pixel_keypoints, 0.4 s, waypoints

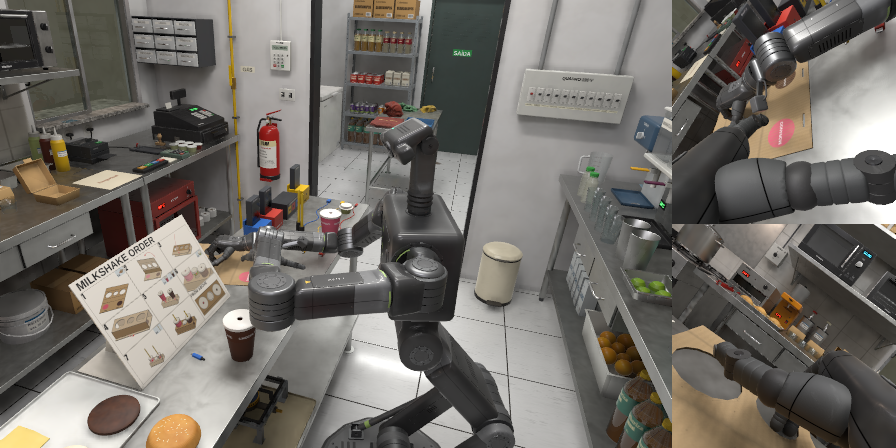R -446 134 1612, -62 70 34, -78 -57 -24, 0, tips 99 52 83, 20 42 116, 5 45 116, -10 39 69, -20 38 63. L -216 170 1360, -7 89 46, 37 45 -81, 96, tips 116 7 57, 26 -141 100, 4 -153 102, -17 -145 97, -38 -124 84. Base. Camera 1709, 4 -91 -42

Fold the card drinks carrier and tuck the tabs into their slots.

R397514494381550494377545494t500500500i500500500m500500500r500500500l499500500 L426537501430603502424570503t500501500i500500500 B500500500
